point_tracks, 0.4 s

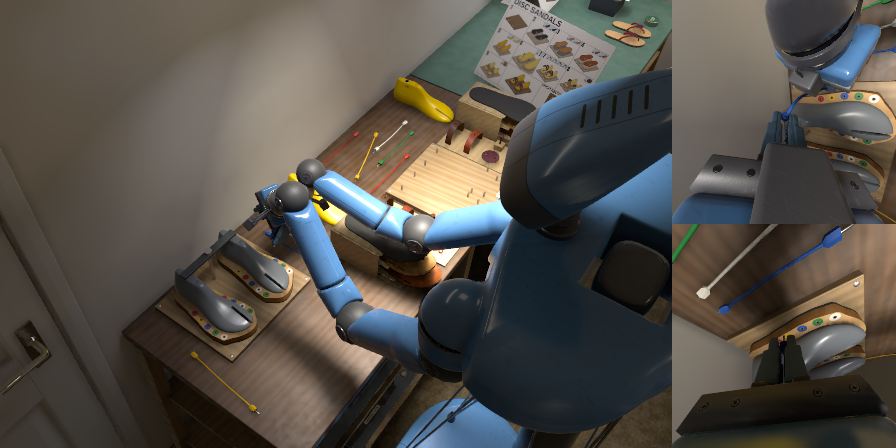R -160 38 1809, -43 75 50, 53 66 -54, 11. L -190 -31 1694, -41 13 90, 41 91 5, 11. Base. Camera 2285, 0 -67 -75
0: (293.9, 203.2, 1.749)
1: (273.7, 233.2, 1.817)
2: (279.1, 240.8, 1.801)
10: (276.0, 203.6, 1.585)
11: (263.1, 216.5, 1.694)
12: (258.1, 205.5, 1.693)
base: (0.000, 0.000, 0.000)

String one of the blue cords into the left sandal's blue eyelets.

0: (293.9, 203.3, 1.749)
1: (272.3, 231.2, 1.822)
2: (280.7, 242.9, 1.797)
10: (276.0, 203.6, 1.585)
11: (262.2, 214.6, 1.694)
12: (259.0, 207.4, 1.693)
